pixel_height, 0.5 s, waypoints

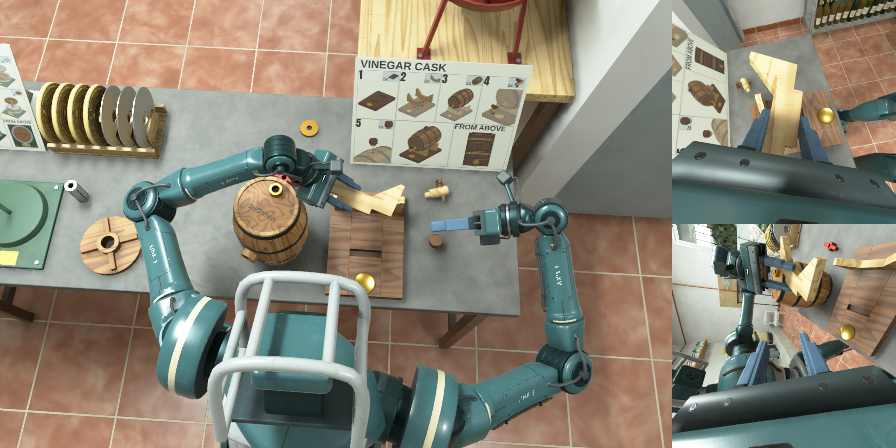R 207 1059 399, -93 35 4, 34 87 36, 43. L 30 1127 492, 67 74 -10, -39 23 -89, 39. Base. Camera 1377, 0 93 36, 100 0 0

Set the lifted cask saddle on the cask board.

R439225318 L355215273519534481490 B500500500
